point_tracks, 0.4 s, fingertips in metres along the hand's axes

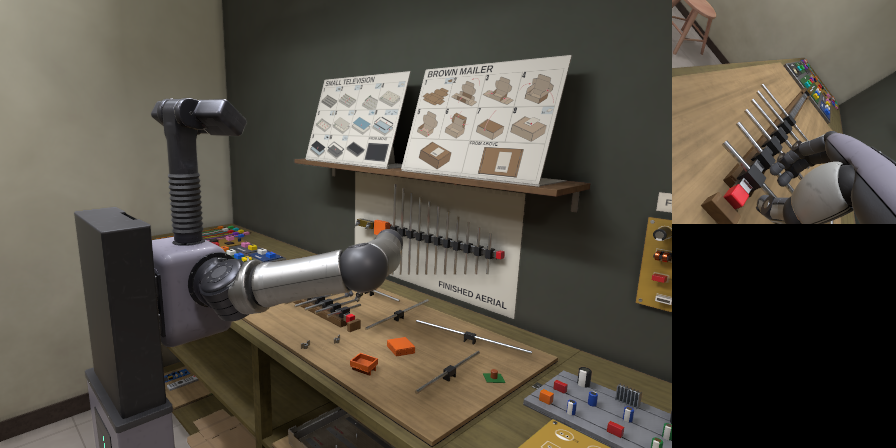R 46 190 1247, -6 95 30, -63 -27 73, 20, tips 13 23 105, 20 56 105, 5 55 106, -8 34 55. Base. Camera 572, 0 -98 -22
0: (355.5, 252.3, 1.211)
1: (357.2, 296.9, 1.232)
2: (347.4, 291.2, 1.261)
3 thumb: (0.013, 0.023, 0.105)
4 index: (0.020, 0.056, 0.105)
5 middle: (0.005, 0.055, 0.106)
6 ring: (-0.008, 0.034, 0.055)
base: (0.000, 0.000, 0.000)

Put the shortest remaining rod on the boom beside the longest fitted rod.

0: (393.4, 264.5, 1.110)
1: (395.4, 313.2, 1.129)
2: (383.4, 307.1, 1.158)
3 thumb: (0.013, 0.022, 0.105)
6 ring: (-0.008, 0.034, 0.054)
